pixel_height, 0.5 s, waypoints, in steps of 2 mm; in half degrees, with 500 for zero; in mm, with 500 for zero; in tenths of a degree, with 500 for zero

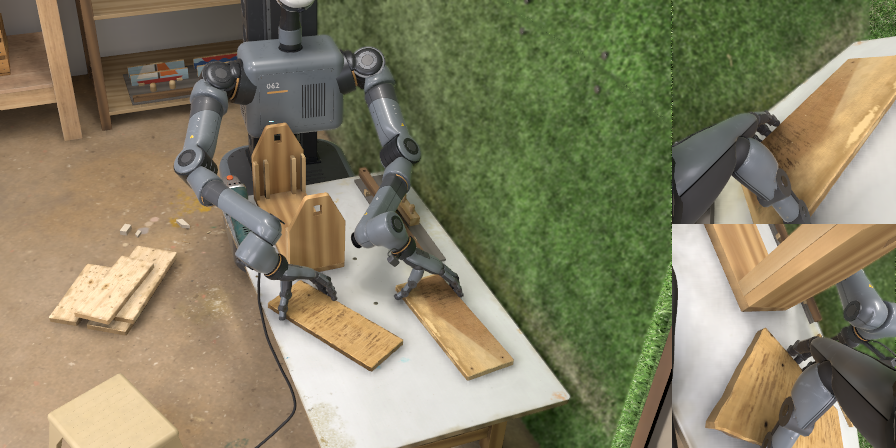R -54 1398 1569, 25 93 -27, 78 -3 63, 96, tips 14 -27 115, 30 113 119, 6 116 121, -18 108 121. L 254 1401 1608, 5 99 -15, -100 3 -9, 96, tips 19 31 111, 31 -126 111, 6 -120 119, -19 -115 116. Base. Camera 1711, 1 59 81, 100 -1 0

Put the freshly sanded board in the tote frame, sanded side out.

R283306157500541500500t502501500i499493503m500492502r500498500 L419294153500512501500t500503498i500498498m500498498r500499499 B500500499
